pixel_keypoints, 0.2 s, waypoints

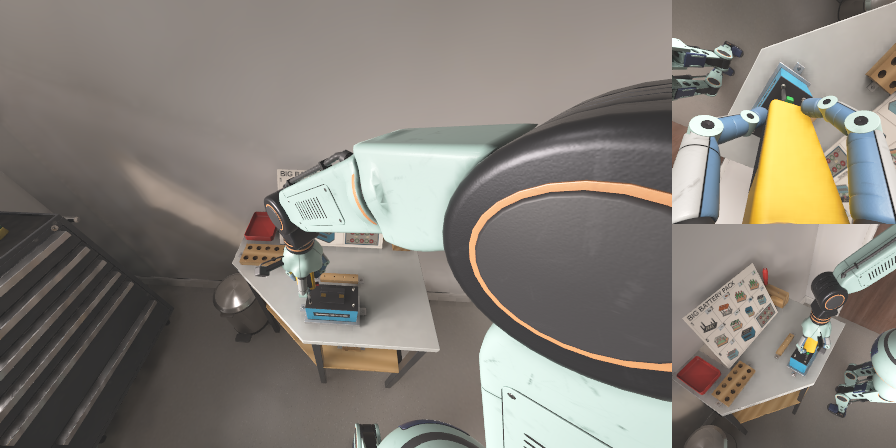R -72 141 574, 0 68 73, 0 -73 68, 40, tips 0 -26 145, 31 10 145, -20 17 145. Base. Camera 741, 0 -69 -72

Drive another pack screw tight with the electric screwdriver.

R465543512471596519471572501t500520492i467489485m524482485 B500500500
